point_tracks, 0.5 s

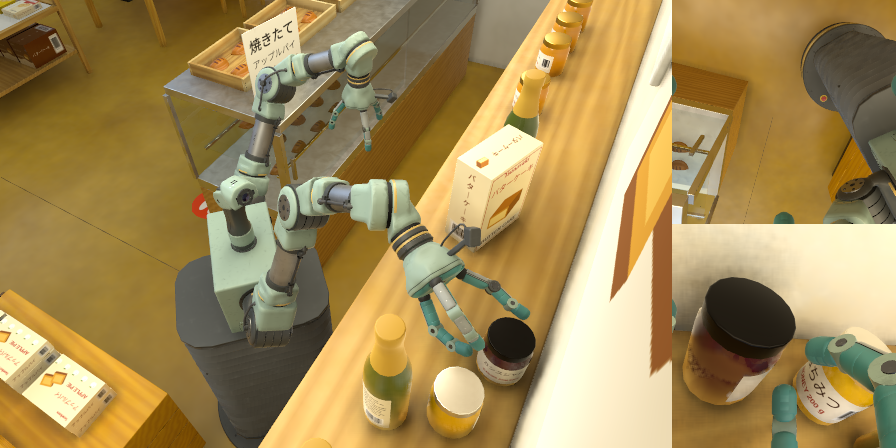R 197 160 680, 50 80 -33, -86 41 -29, 72, tips 0 -82 147, 21 13 147, -21 13 147. L 67 -270 1377, 5 66 75, 25 72 -65, 142, tips 0 82 147, 71 -41 147, -71 -41 147. Camera 2179, -5 -66 -75
0: (427.8, 266.1, 0.719)
1: (500.7, 322.0, 0.693)
2: (449.8, 353.5, 0.666)
3: (0.000, -0.082, 0.147)
4: (0.021, 0.013, 0.147)
5: (-0.021, 0.013, 0.147)
10: (358.1, 91.2, 1.287)
11: (367.0, 145.3, 1.324)
12: (351.1, 111.6, 1.430)
13: (0.000, 0.082, 0.147)
14: (0.071, -0.041, 0.147)
15: (-0.071, -0.041, 0.147)

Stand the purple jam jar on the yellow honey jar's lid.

0: (438.2, 287.0, 0.726)
1: (510.9, 343.1, 0.699)
2: (460.8, 375.2, 0.672)
4: (0.021, 0.012, 0.147)
5: (-0.021, 0.012, 0.147)
10: (357.9, 91.2, 1.287)
11: (366.9, 145.3, 1.324)
12: (351.0, 111.7, 1.430)
